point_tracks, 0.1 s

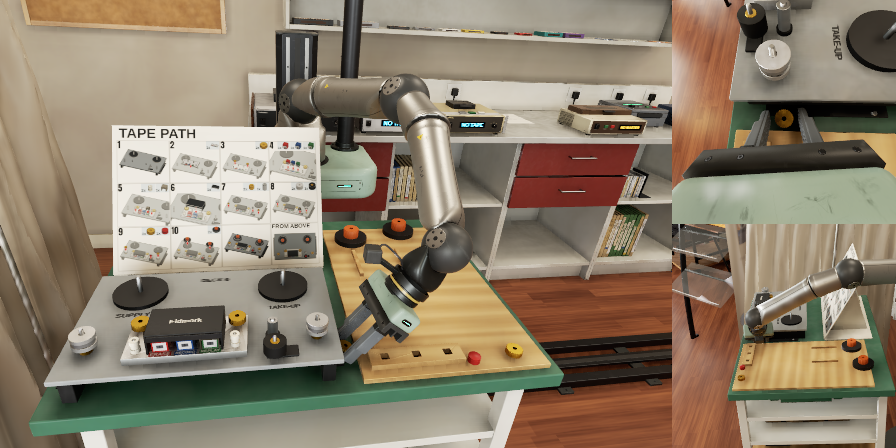R 17 195 707, -68 71 19, -25 -46 85, 40. Base. Camera 509, 5 -89 -45
0: (398.0, 292.8, 0.684)
1: (350.8, 356.5, 0.681)
2: (340.8, 330.8, 0.732)
base: (0.000, 0.000, 0.000)

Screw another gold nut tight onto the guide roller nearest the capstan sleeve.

0: (398.0, 292.8, 0.684)
1: (348.5, 350.5, 0.692)
2: (342.9, 336.0, 0.721)
